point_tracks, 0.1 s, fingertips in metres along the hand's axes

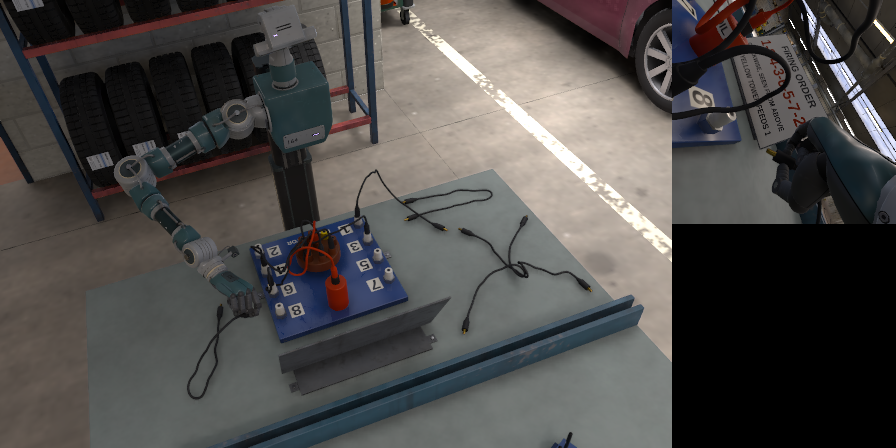R -230 249 1540, 22 97 11, 79 -11 -60, 3, tips 18 34 106, 18 60 108, 7 45 63, -11 42 56, -22 42 51. Base. Camera 1283, -9 -73 -68
0: (236.3, 274.2, 1.527)
1: (244.1, 318.3, 1.547)
2: (250.4, 318.1, 1.533)
3 thumb: (0.018, 0.034, 0.106)
4 index: (0.018, 0.060, 0.108)
5 middle: (0.007, 0.045, 0.063)
6 ring: (-0.011, 0.042, 0.056)
7 little: (-0.022, 0.042, 0.051)
base: (0.000, 0.000, 0.000)

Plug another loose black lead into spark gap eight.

0: (236.1, 272.0, 1.541)
1: (244.8, 317.1, 1.543)
2: (250.4, 315.9, 1.532)
3 thumb: (0.018, 0.042, 0.103)
4 index: (0.020, 0.052, 0.103)
5 middle: (0.007, 0.044, 0.063)
6 ring: (-0.011, 0.043, 0.056)
